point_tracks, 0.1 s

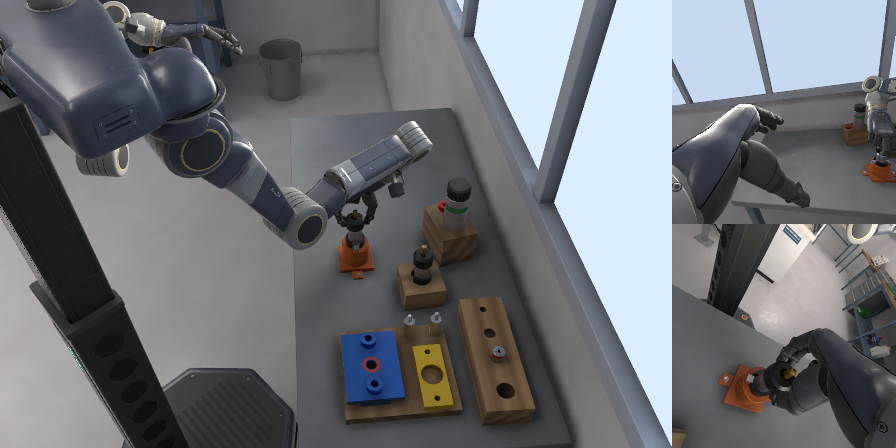R 44 -10 1351, 3 71 71, -100 -3 7, 34, tips 14 22 124, 24 72 126, 6 71 125, -10 41 65, -21 39 59. L -272 -362 1370, 60 74 31, -78 62 2, 96, tips 15 12 123, 21 -106 124, 4 -106 125, -13 -107 122, -28 -104 102. Base. Camera 1085, -3 -71 -71
0: (353.8, 178.3, 1.266)
1: (366.3, 219.0, 1.349)
2: (342.3, 218.3, 1.353)
3: (0.014, 0.022, 0.124)
4: (0.024, 0.072, 0.126)
5: (0.006, 0.071, 0.125)
6: (-0.010, 0.041, 0.065)
7: (-0.021, 0.039, 0.059)
10: (180.8, 20.7, 1.332)
11: (196.6, 80.9, 1.371)
12: (236.1, 49.0, 1.369)
13: (0.015, 0.012, 0.123)
14: (0.021, -0.106, 0.124)
15: (0.004, -0.106, 0.125)
16: (-0.013, -0.107, 0.122)
17: (-0.028, -0.104, 0.102)
base: (0.000, 0.000, 0.000)

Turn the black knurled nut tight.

0: (353.8, 178.4, 1.266)
1: (362.3, 220.5, 1.346)
2: (346.2, 217.0, 1.356)
3: (0.020, 0.061, 0.108)
4: (0.022, 0.052, 0.119)
5: (0.006, 0.053, 0.117)
6: (-0.010, 0.041, 0.062)
7: (-0.021, 0.039, 0.056)
10: (181.0, 20.7, 1.332)
11: (196.9, 80.9, 1.371)
12: (236.3, 49.0, 1.369)
